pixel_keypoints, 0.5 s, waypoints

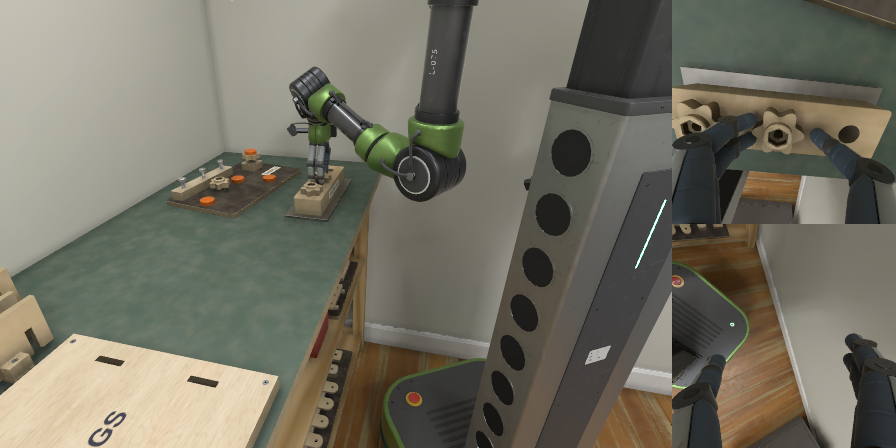R 546 0 1016, 0 63 78, 40 -71 58, 126, tips 0 -75 146, 12 74 147, -12 74 147. L -39 -135 1017, 0 89 46, 23 -44 86, 58, tips 0 37 145, 12 -38 146, -12 -38 147. Base. Camera 1241, 0 -89 -47

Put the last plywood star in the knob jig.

R722452500 L476340476477397492469417486t500506501i500495500m500495500 B500500500
